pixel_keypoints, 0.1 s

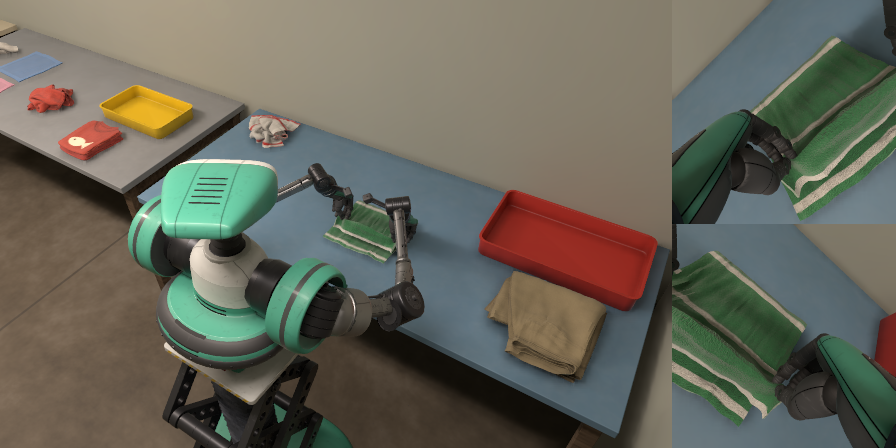R 189 48 1724, -12 80 59, 45 -48 75, 0, tips 14 45 122, 22 57 126, 1 52 125, -12 47 122, -27 49 109. L 21 -21 1807, -3 83 55, -65 40 -64, 0, tips 14 -50 120, 24 -58 126, 4 -60 127, -13 -50 122, -27 -52 109. Base. Camera 1296, -3 -73 -68

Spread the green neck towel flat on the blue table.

R564482509555530506557525506t507535478i498473487m504489494r500501500l500500500 L507449508502497506506494507t507471482i496523489m501517492r500499500 B500500500
